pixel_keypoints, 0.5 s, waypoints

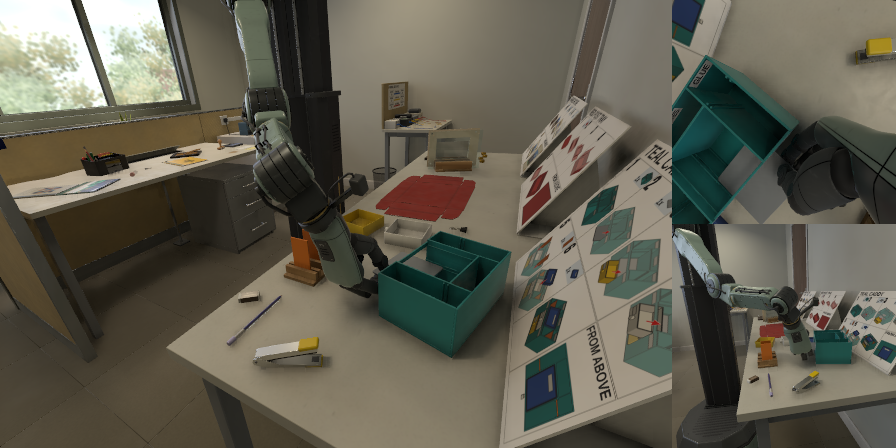R 94 71 579, 73 9 68, -10 99 -3, 0, tips 28 74 135, 30 87 150, 5 82 147, -13 48 80. Base. Camera 1154, -7 -91 -41

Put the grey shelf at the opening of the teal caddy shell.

R503553500549528501547580499t488467515i500519501m501520501r499500500
